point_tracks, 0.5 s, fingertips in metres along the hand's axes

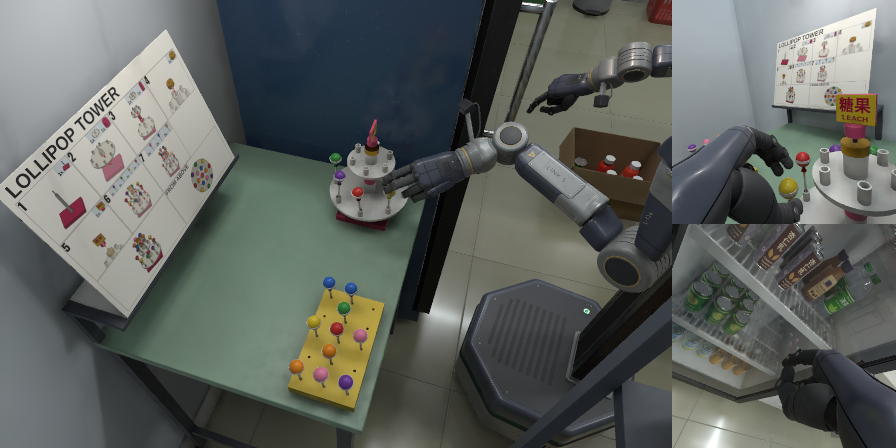R 590 -297 1257, 12 48 87, -85 -40 34, 0, tips 33 78 95, 29 110 122, 6 40 64, -10 37 59, -22 38 55. L 125 -84 977, -64 31 70, 67 -21 71, 33, tips 15 -23 124, 24 -71 125, 6 -71 125, -10 -40 65, -22 -39 59. Base. Camera 1652, -1 -63 -78
0: (567.4, 80.0, 1.153)
1: (557.4, 114.3, 1.253)
2: (549.9, 112.0, 1.260)
3 thumb: (0.033, 0.078, 0.095)
4 index: (0.029, 0.110, 0.122)
5 middle: (0.006, 0.040, 0.064)
6 ring: (-0.010, 0.037, 0.059)
7 little: (-0.022, 0.038, 0.055)
10: (440.2, 160.2, 0.893)
11: (401.7, 181.4, 0.996)
12: (386.9, 185.1, 0.959)
13 thumb: (0.015, -0.023, 0.124)
14 index: (0.024, -0.071, 0.125)
15 middle: (0.006, -0.071, 0.125)
16 ring: (-0.010, -0.040, 0.065)
17 little: (-0.022, -0.039, 0.059)
base: (0.000, 0.000, 0.000)

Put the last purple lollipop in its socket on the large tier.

0: (567.4, 80.0, 1.153)
1: (557.4, 114.3, 1.254)
2: (549.9, 111.9, 1.260)
4 index: (0.028, 0.109, 0.122)
5 middle: (0.006, 0.041, 0.064)
10: (433.0, 176.9, 0.814)
11: (404.1, 206.5, 0.922)
12: (383.3, 208.0, 0.893)
13 thumb: (0.015, -0.023, 0.125)
15 middle: (0.006, -0.070, 0.125)
16 ring: (-0.010, -0.040, 0.066)
17 little: (-0.021, -0.039, 0.059)
base: (0.000, 0.000, 0.001)
